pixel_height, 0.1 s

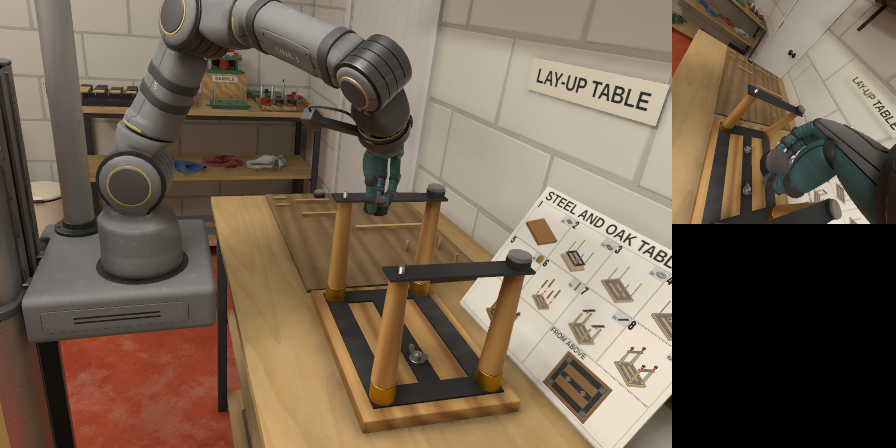R 82 255 673, 1 100 2, 42 -2 91, 28, tips 13 19 104, 20 60 105, 5 59 105. Base. Camera 571, 4 40 92, 100 -9 0

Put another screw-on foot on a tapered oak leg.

R396222310500494500486t501519494i499491498m500492497 B500500500
